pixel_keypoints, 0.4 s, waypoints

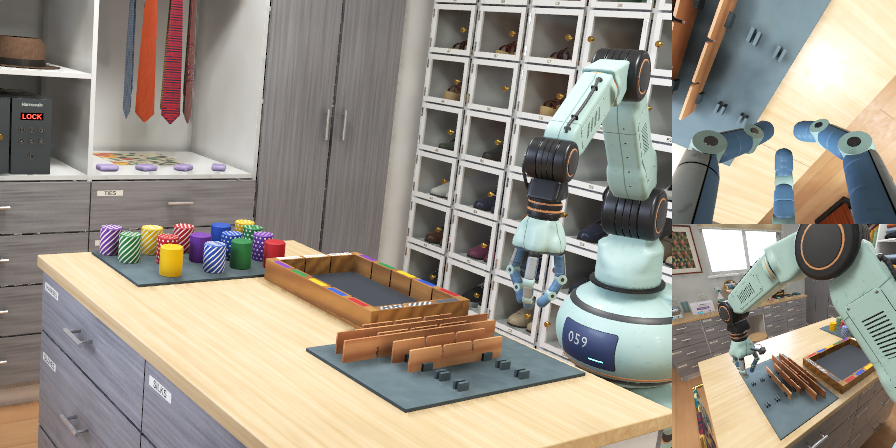R 348 133 1586, -10 97 20, 59 22 -77, 22, tips 0 -19 147, 16 9 147, -16 9 147. Base. Camera 601, 10 -97 -20

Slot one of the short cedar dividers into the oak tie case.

R702512500683603501703615499t500500500i500500500m500500500 B508439501
